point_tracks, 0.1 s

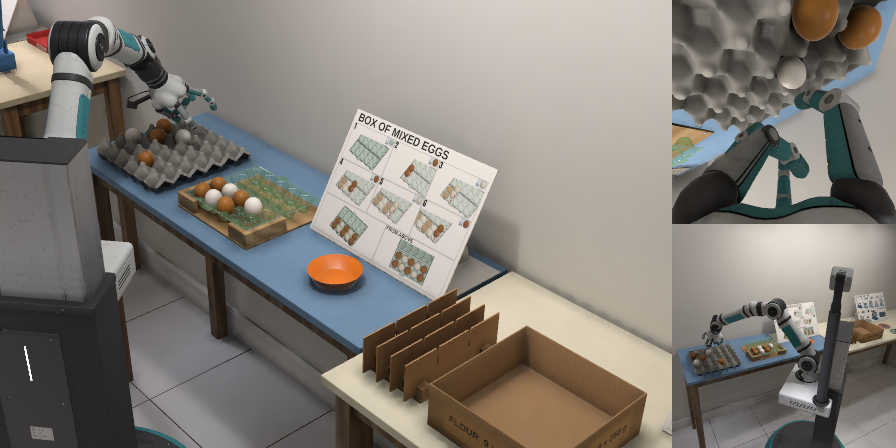R -395 -280 2563, 37 56 74, 60 -75 27, 104, tips 0 28 99, 32 -11 147, 45 61 146, -45 61 146, -33 -11 147. Base. Camera 1137, 0 -87 -50
0: (163.3, 87.3, 2.474)
1: (171.0, 134.3, 2.546)
2: (200.9, 100.4, 2.579)
3: (0.000, 0.028, 0.099)
4: (0.032, -0.011, 0.147)
5: (0.045, 0.061, 0.146)
6: (-0.045, 0.061, 0.146)
7: (-0.033, -0.011, 0.147)
base: (0.000, 0.000, 0.000)

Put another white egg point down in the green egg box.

0: (158.5, 86.5, 2.505)
1: (166.5, 132.8, 2.578)
2: (197.2, 99.9, 2.607)
3: (0.000, 0.028, 0.100)
4: (0.033, -0.010, 0.148)
5: (0.044, 0.062, 0.146)
6: (-0.044, 0.062, 0.146)
